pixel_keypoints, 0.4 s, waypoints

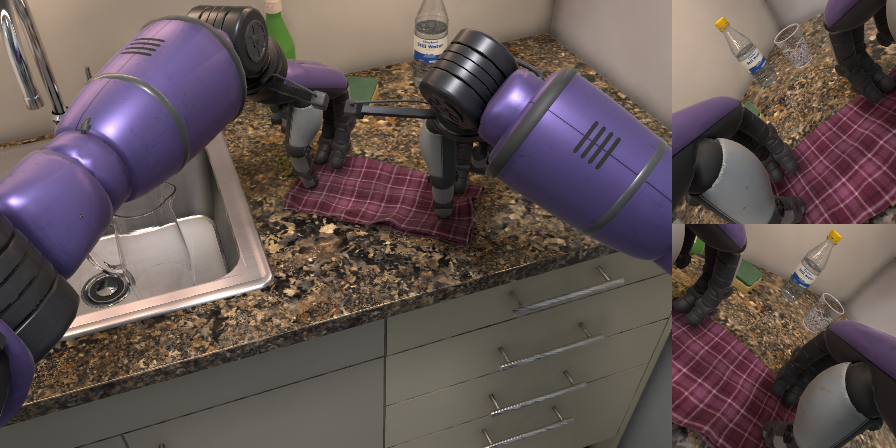R 177 -50 1067, 5 73 68, 26 -67 69, 39, tips 26 49 217, 41 115 219, 11 115 219, -17 70 114, -38 69 99. L -27 -99 1132, 6 73 68, -47 62 -63, 38, tips 26 -50 217, 41 -114 220, 11 -115 219, -18 -72 108, -38 -70 99. Camera 713, -4 -74 -67

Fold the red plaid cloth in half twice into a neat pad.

R614358507607469504612432507t500502500i500504500m500498499r500501500l501499503 L480320505476427502494394507t500502499i500492498m500500499r500501506l501501504
